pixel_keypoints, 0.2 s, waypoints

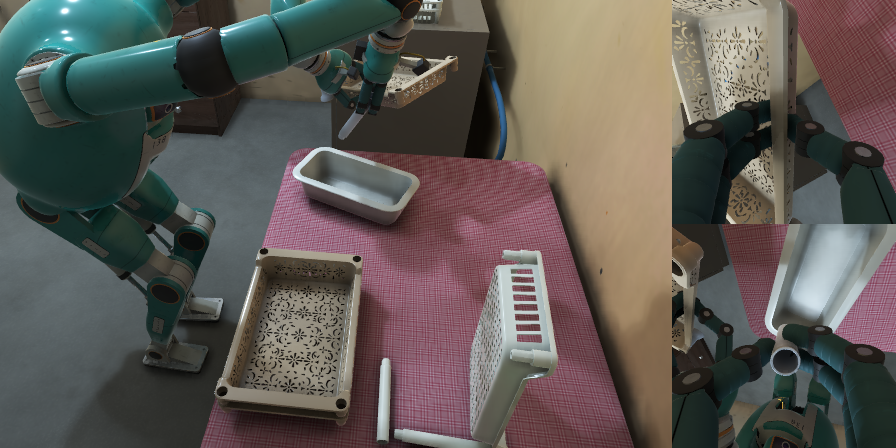R 60 -232 950, -15 47 87, -16 86 -49, 6, tips 0 -14 144, 12 7 145, -12 12 146. L 73 -287 1110, 70 27 66, -43 90 9, 0, tips 0 5 143, 12 -8 147, -12 -7 146. Camera 1475, 0 -73 -68

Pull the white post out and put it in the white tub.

R543291559522341551520353556t500526486i500486493m500471483 L489263515525307514528294514t500479488i500527485m500524486
